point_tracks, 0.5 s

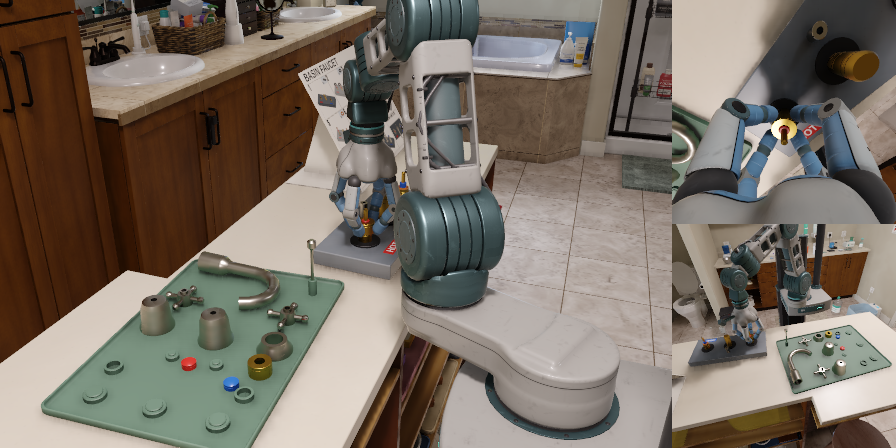R 54 -2 1211, 0 91 42, 88 20 -43, 30, tips 0 -24 156, 25 0 157, 0 24 157, -24 0 157. Base. Camera 589, -1 -90 -43
0: (365.4, 159.6, 1.160)
1: (352.2, 219.2, 1.222)
2: (376.8, 224.6, 1.200)
3: (0.000, -0.024, 0.156)
4: (0.025, 0.000, 0.157)
5: (0.000, 0.024, 0.157)
6: (-0.024, 0.000, 0.157)
base: (0.000, 0.000, 0.000)

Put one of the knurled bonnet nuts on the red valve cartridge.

0: (364.7, 159.5, 1.160)
1: (349.2, 221.2, 1.214)
2: (378.7, 222.4, 1.208)
3: (0.000, -0.027, 0.156)
4: (0.026, 0.000, 0.156)
5: (0.000, 0.026, 0.156)
6: (-0.026, 0.000, 0.156)
